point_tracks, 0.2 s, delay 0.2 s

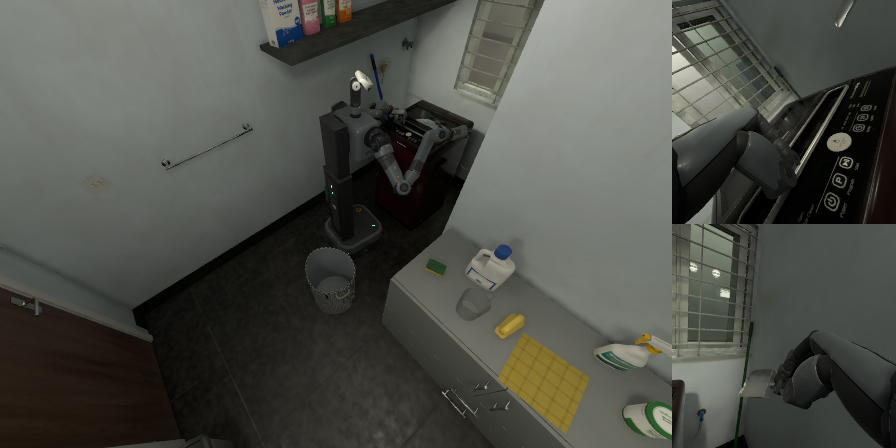R 768 -544 1555, 57 -2 82, 80 -20 -57, 0, tips 17 37 123, 23 45 120, 6 57 124, -14 42 56. L 515 -778 1959, 50 52 69, -87 30 40, 0, tips 32 -40 81, 23 -46 123, 6 -43 75, -13 -40 67. Base. Camera 1301, -8 -60 -79
0: (458.4, 127.4, 1.457)
1: (460.2, 133.7, 1.561)
2: (463.8, 132.4, 1.550)
3: (0.017, 0.037, 0.123)
4: (0.023, 0.045, 0.120)
5: (0.006, 0.057, 0.124)
6: (-0.014, 0.042, 0.056)
10: (397.5, 107.8, 1.876)
11: (401.4, 121.5, 1.963)
12: (403.9, 120.3, 1.955)
13: (0.032, -0.040, 0.081)
14: (0.023, -0.046, 0.123)
15: (0.006, -0.043, 0.075)
16: (-0.013, -0.040, 0.067)
base: (0.000, 0.000, 0.000)

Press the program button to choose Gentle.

0: (458.3, 127.4, 1.457)
1: (460.1, 133.7, 1.561)
2: (463.7, 132.3, 1.549)
3: (0.024, 0.078, 0.099)
4: (0.022, 0.033, 0.113)
5: (0.006, 0.029, 0.104)
10: (391.9, 111.6, 1.876)
11: (396.0, 125.1, 1.963)
12: (398.5, 124.0, 1.955)
13: (0.029, -0.041, 0.079)
14: (0.024, -0.050, 0.125)
